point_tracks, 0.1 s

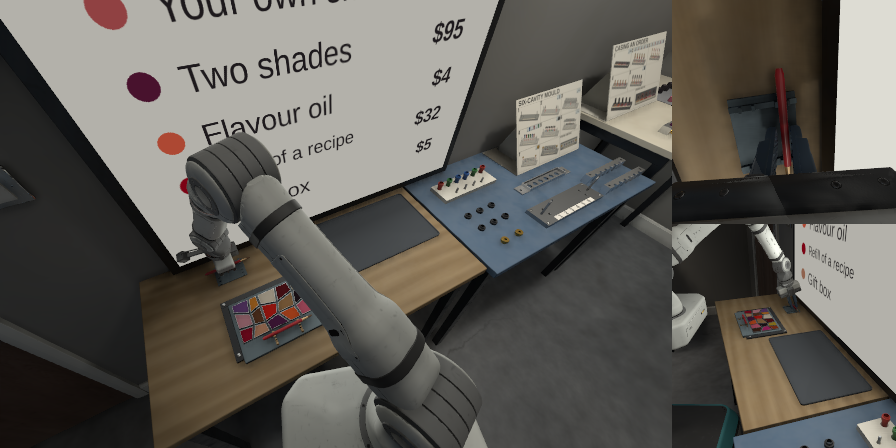R -337 128 897, -13 46 88, -46 -81 36, 13. Base. Camera 774, 0 -67 -74
0: (218.0, 249.4, 0.792)
1: (228.5, 268.7, 0.891)
2: (225.0, 259.5, 0.903)
base: (0.000, 0.000, 0.000)

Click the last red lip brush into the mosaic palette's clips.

0: (218.0, 249.4, 0.792)
1: (227.8, 266.8, 0.893)
2: (225.7, 261.3, 0.900)
